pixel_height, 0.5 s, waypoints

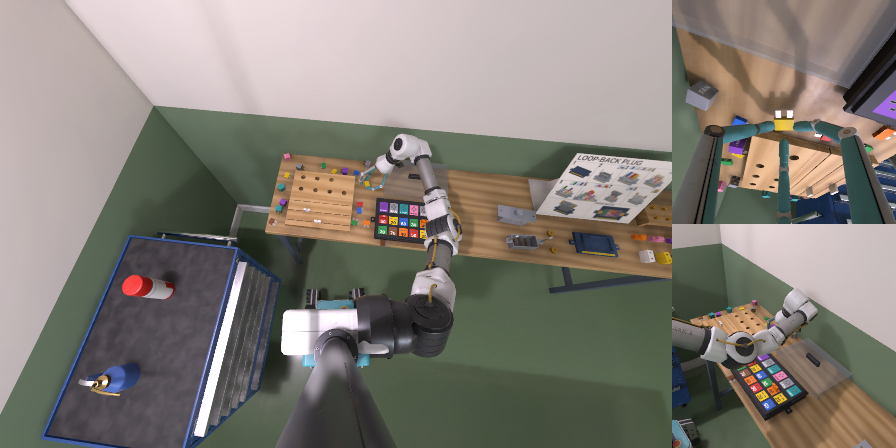R 136 1046 610, -44 90 -4, -27 -18 -94, 27, tips 0 -22 199, 18 12 199, -14 8 198. Base. Camera 1082, 0 93 36, 100 0 0

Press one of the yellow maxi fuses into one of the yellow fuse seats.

R369199056494535536485t500503499i497497499m499500500 B500500500
